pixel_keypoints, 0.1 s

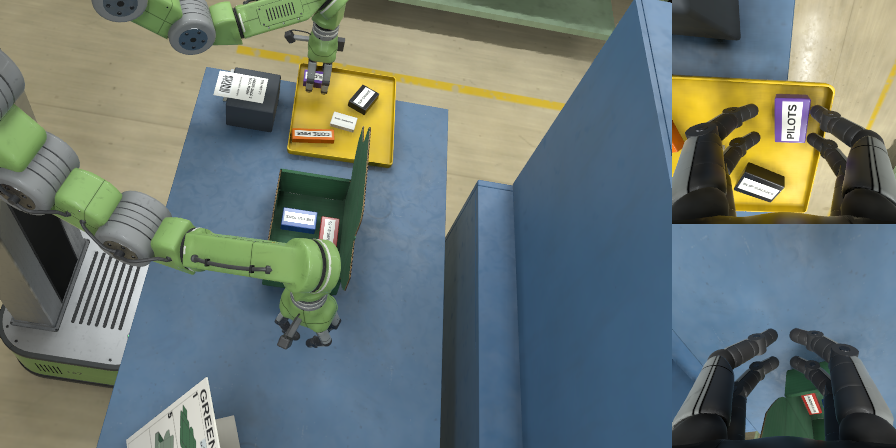R -51 191 1183, -5 51 86, -90 -39 18, 12, tips 19 -14 146, 18 14 146, -18 15 146, -18 -14 146. L -46 -363 1627, -14 50 85, 5 -86 51, 58, tips 19 37 147, 18 -37 147, -18 -37 146, -18 37 146. Base. Camera 2064, 13 -50 -85

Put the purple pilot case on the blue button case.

R472615500480663500462649500t500500500i500500500m500500500r500499500 L487229504482263505480301503i500499500m500500500r500500500 B500500500
